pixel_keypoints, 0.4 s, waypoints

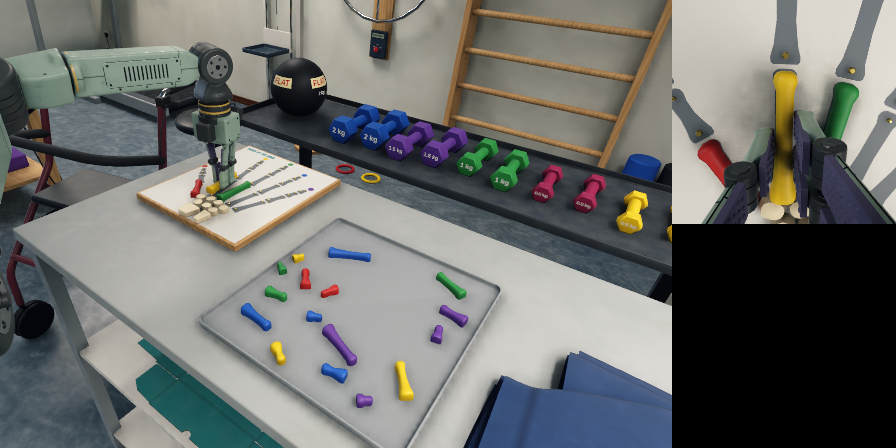R -256 -107 970, -5 83 55, 92 26 -30, 13. Base. Camera 511, 5 -83 -55

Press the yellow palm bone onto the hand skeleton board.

R381357505383431503390434507 B500500500
